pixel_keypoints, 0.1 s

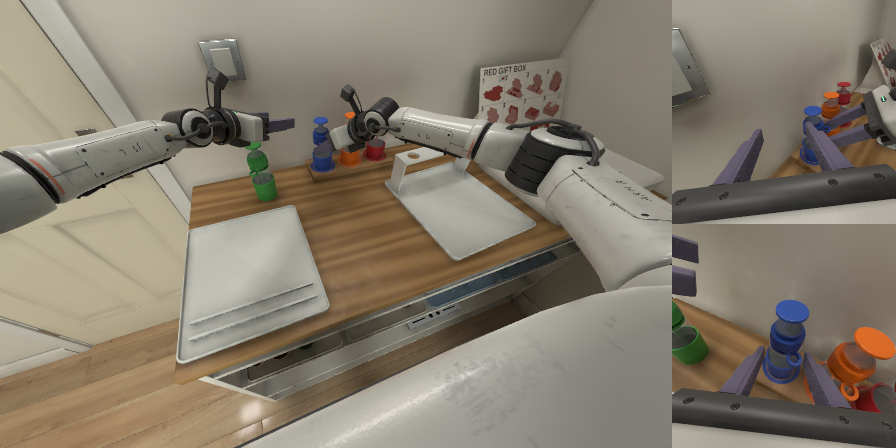R -27 -244 711, -49 -5 87, 78 -47 42, 65. L -157 -278 601, 39 -44 81, 91 31 -27, 72. Base. Head -20 49. Camera 1345, 0 -66 -75

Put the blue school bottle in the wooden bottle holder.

R520361427486386436508373440 L409349500 B500500500
